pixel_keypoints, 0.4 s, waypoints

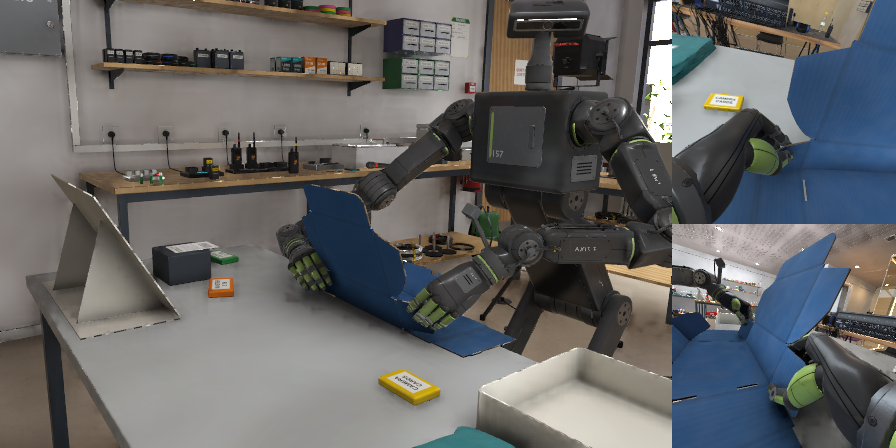R -18 143 1302, 52 77 -38, -13 -37 -92, 45, tips 20 23 123, 21 83 126, 4 84 125, -12 85 122, -28 87 109. L 152 159 1061, -53 57 63, 65 -21 73, 0, tips 16 -41 123, 21 -53 126, 2 -50 125, -13 -47 122, -27 -49 110. Base. Camera 1202, 1 -98 -20

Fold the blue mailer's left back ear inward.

R467532501494600506489587497t495488501i500500500m500500500r500500500l500500500 L626565534583619514580625511t503462477i498525487m503510494r502506497l500500500 B500500500
